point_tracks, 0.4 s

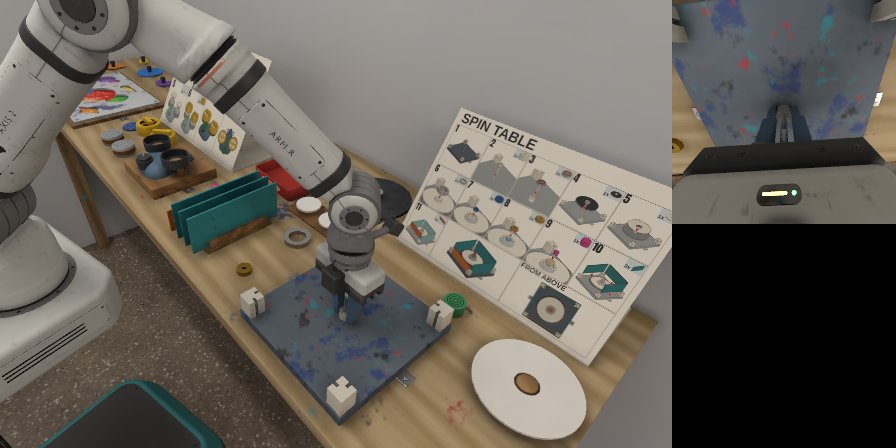R 17 147 725, -4 79 61, 66 48 -57, 21. Base. Camera 1443, 4 -79 -61
0: (349.3, 256.9, 0.652)
1: (336.9, 302.3, 0.737)
2: (353.1, 316.5, 0.713)
base: (0.000, 0.000, 0.000)

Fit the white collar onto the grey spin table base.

0: (349.3, 257.5, 0.653)
1: (334.2, 300.5, 0.742)
2: (356.0, 319.5, 0.710)
